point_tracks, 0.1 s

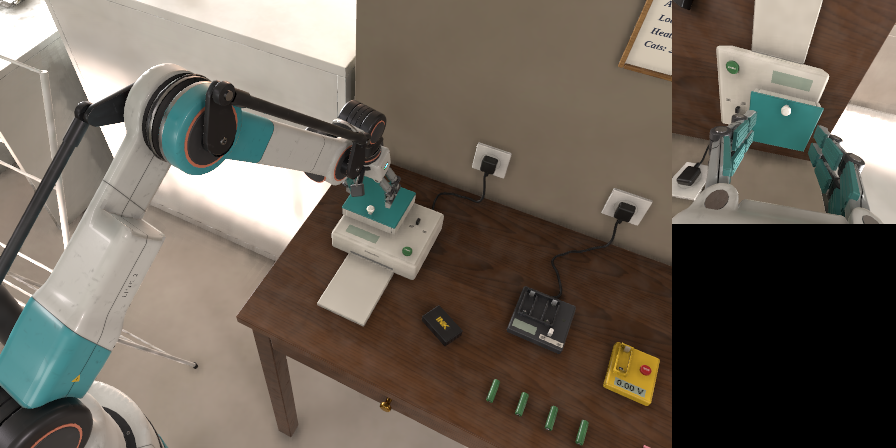R 81 -79 1308, 13 42 90, -88 -36 30, 83. Camera 1932, -1 -62 -78
0: (366.4, 160.1, 1.200)
1: (391.8, 195.8, 1.292)
2: (350.6, 180.1, 1.323)

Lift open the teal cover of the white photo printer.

0: (366.5, 166.6, 1.214)
1: (384.6, 198.4, 1.312)
2: (358.0, 188.1, 1.332)
